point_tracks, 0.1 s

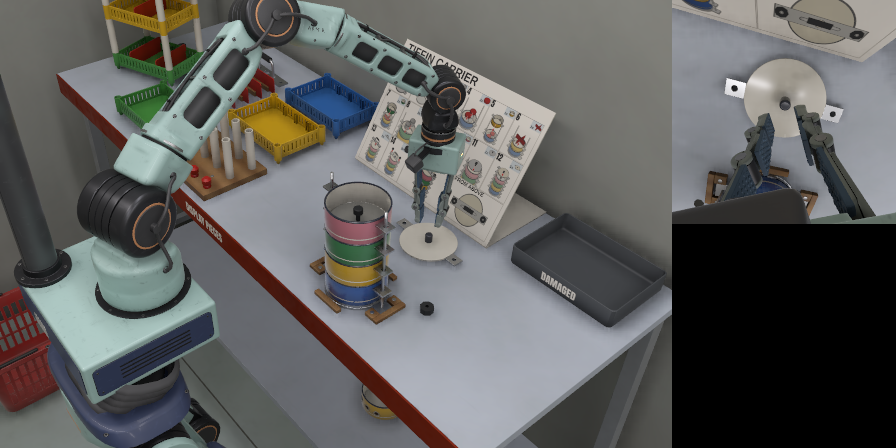R 187 -21 1505, 0 77 63, 93 24 -28, 28. Base. Camera 1011, 0 -78 -63
0: (434.0, 162.8, 1.428)
1: (417.2, 209.5, 1.511)
2: (440.4, 215.1, 1.498)
base: (0.000, 0.000, 0.000)

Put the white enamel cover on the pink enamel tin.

0: (433.4, 168.2, 1.435)
1: (417.1, 214.4, 1.518)
2: (440.3, 219.9, 1.504)
